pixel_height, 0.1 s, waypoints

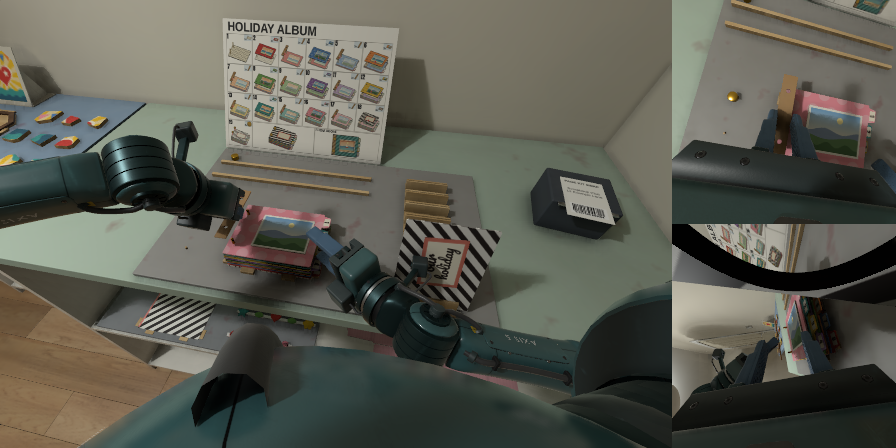R -25 382 288, -61 19 77, 24 97 -5, 47. L -187 376 361, 10 84 53, 98 0 -19, 20. Base. Head -14 49. Camera 469, 0 75 66, 100 0 0

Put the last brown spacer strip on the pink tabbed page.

R319245087500500500500 L220215088500500500480 B500500500 E501499
